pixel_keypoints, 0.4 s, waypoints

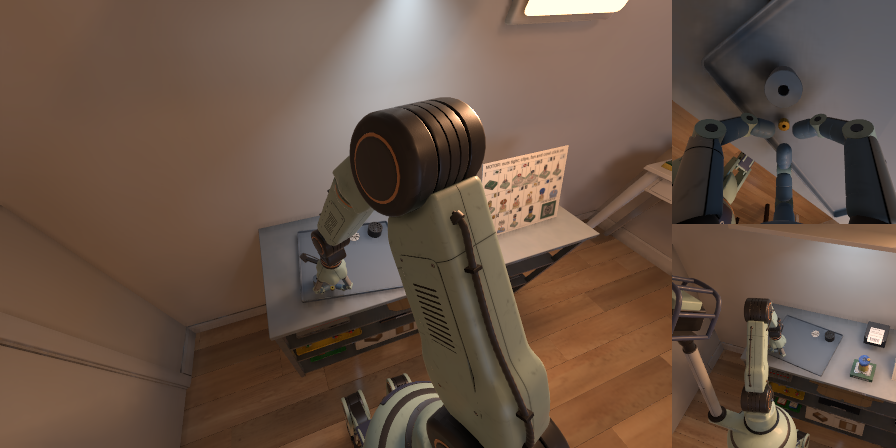R -13 203 739, 0 67 74, 79 -46 41, 23, tips 0 -19 133, 16 10 132, -17 10 132. Base. Camera 1515, 0 -67 -74

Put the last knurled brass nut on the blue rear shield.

R495568526492600527499592521t500500500i500500500m500500500 B500500500
